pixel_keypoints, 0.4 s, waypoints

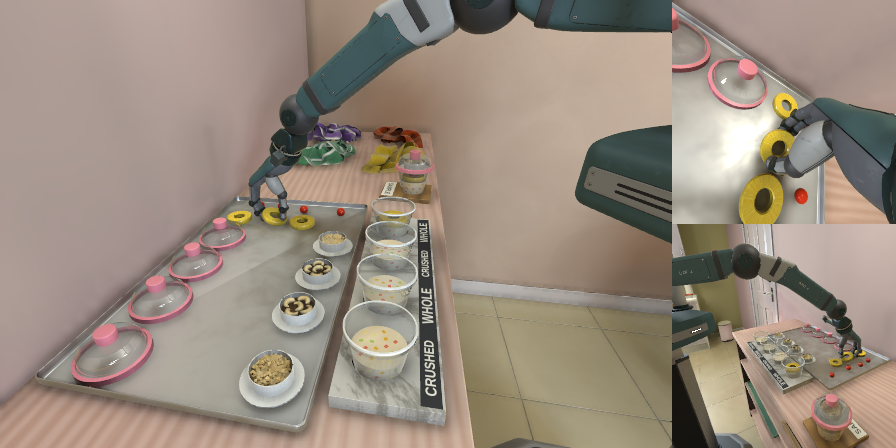R -142 -22 807, 17 91 38, -87 -5 49, 34, tips 15 23 124, 24 72 124, 6 72 124. Base. Camera 375, -2 -89 -46

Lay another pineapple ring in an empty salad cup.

R423406501444484502429483498t500503501i500496501m500496501 B500500500
